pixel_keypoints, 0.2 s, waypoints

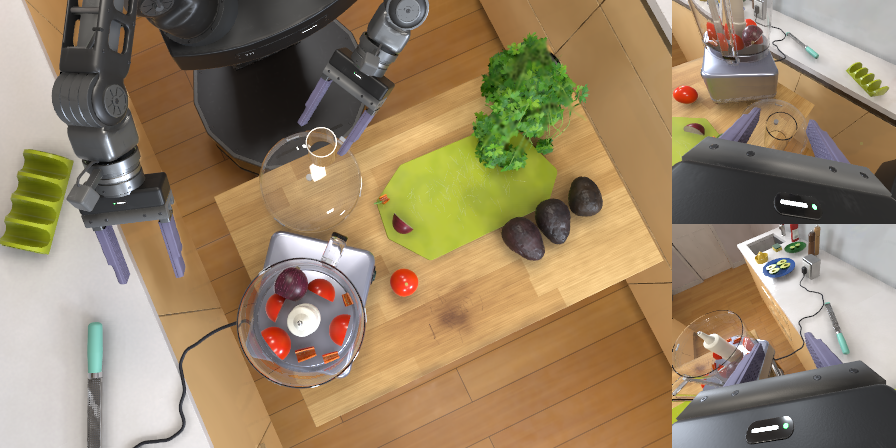R -269 66 828, 9 83 56, -99 12 -1, 70. L -21 -165 1036, -50 71 50, -79 -61 8, 80. Camera 1179, 0 -12 -99

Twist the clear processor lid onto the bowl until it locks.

R263456512313561506253564507 L522282501466339500509388500
